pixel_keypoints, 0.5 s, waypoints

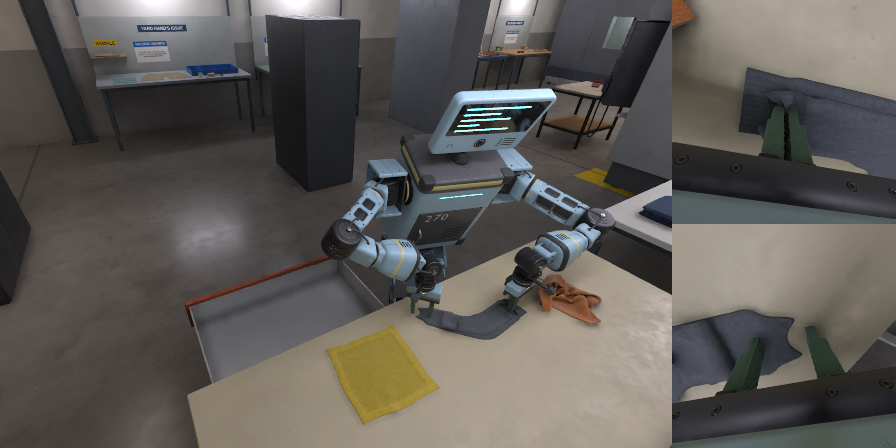R 301 309 1234, 2 85 52, -93 -18 33, 48. L 624 294 1245, -2 84 55, -81 31 -50, 3. Base. Camera 1756, 2 -84 -54

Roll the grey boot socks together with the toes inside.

R587590506586629511581628498 L685577491670621485679610498 B501500500
